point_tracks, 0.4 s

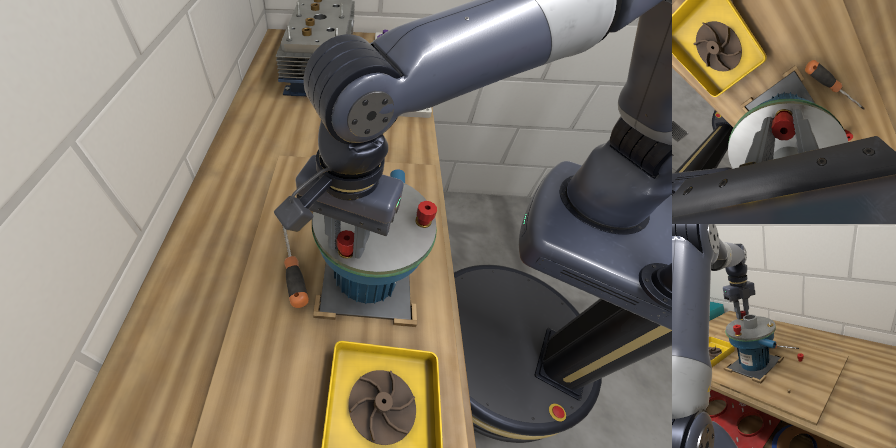R 14 26 472, 0 62 78, -92 -32 25, 25. Base. Camera 596, 0 -62 -78
0: (348.3, 177.9, 0.378)
1: (361.4, 247.8, 0.466)
2: (330.4, 236.8, 0.478)
base: (0.000, 0.000, 0.000)

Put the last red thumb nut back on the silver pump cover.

0: (348.9, 174.6, 0.374)
1: (367.4, 247.3, 0.461)
2: (325.7, 232.7, 0.476)
